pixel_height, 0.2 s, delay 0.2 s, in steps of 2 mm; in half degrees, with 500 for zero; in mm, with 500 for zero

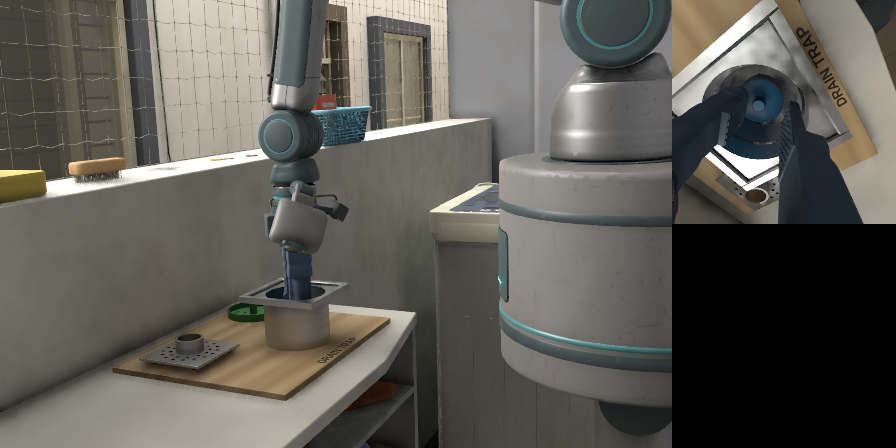R -67 303 1097, 0 100 -2, 21 -2 -98, 36. Camera 1232, -1 17 99, 100 4 0

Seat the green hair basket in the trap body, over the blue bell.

R285260491499500500488
